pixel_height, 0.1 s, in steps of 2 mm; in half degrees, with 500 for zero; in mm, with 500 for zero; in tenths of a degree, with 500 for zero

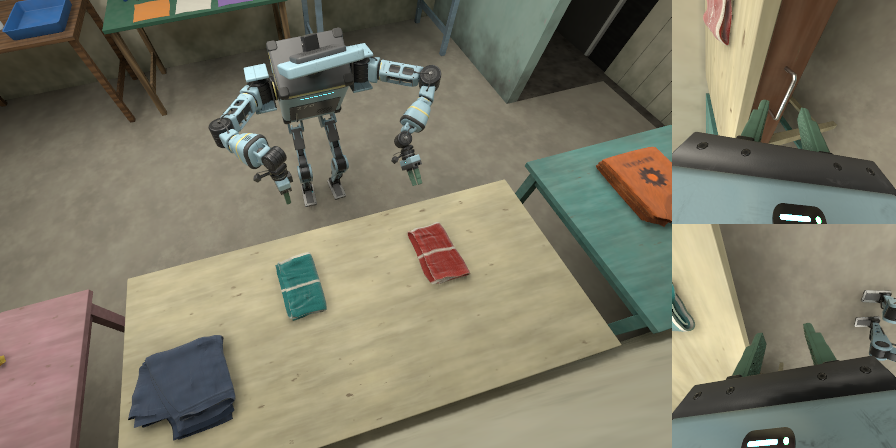R -253 1087 774, 4 99 -11, -44 12 89, 54. L 334 1212 925, 31 57 -76, -29 82 49, 41. Base. Camera 2000, -3 86 50, 100 4 0

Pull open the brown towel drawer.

R283199455500512500500 L420182389497511492500 B500500500
